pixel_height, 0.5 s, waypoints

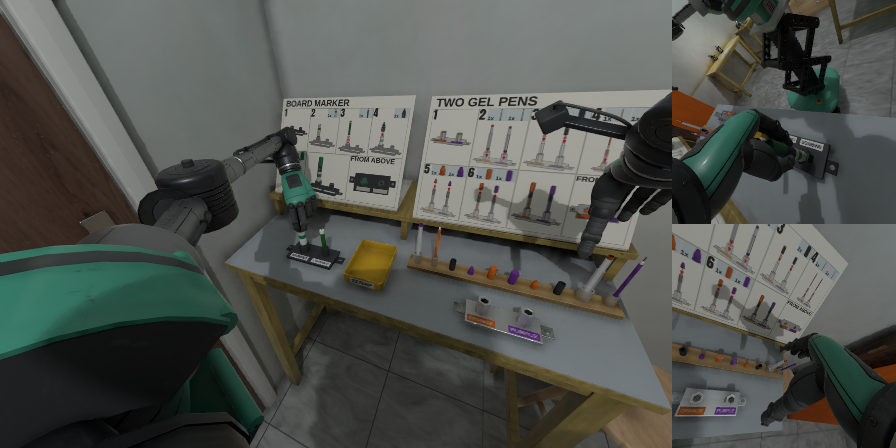R 356 265 305, 0 100 0, 71 0 70, 96, tips 15 -12 123, 21 106 124, 4 106 125, -13 107 122, -28 104 102. L -142 393 563, 0 100 0, -33 0 94, 12, tips 15 -33 124, 23 -60 125, 6 -62 125, -10 -40 62, -21 -39 56. Base. Camera 493, -6 58 81, 99 10 0

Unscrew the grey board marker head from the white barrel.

R593227227 L297223100501396500488t504476491i498511496m499515493r500500496l500499497 B500500500
